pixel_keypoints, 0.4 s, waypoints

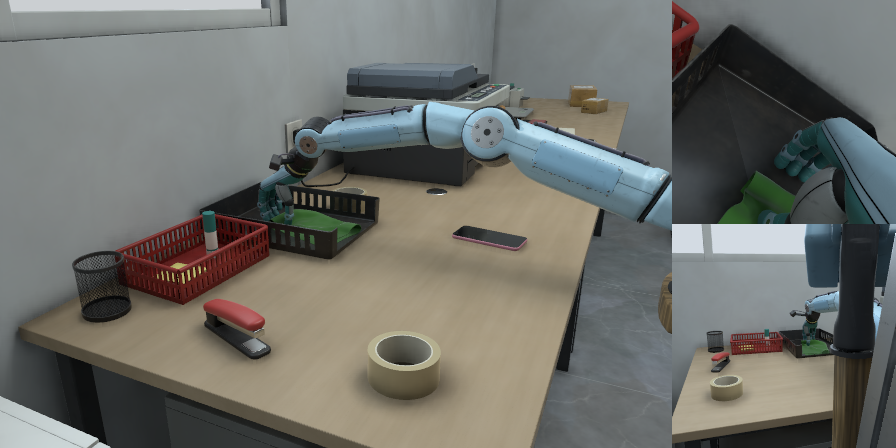R -142 -13 1382, 2 94 35, -80 -19 56, 43, tips 14 15 124, 21 73 126, 4 73 126, -12 73 122, -27 75 110. Camera 483, -2 -94 -35

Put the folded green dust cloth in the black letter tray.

R436420505450497502427488508t501493500i500506500m500506500r500506500l500506500
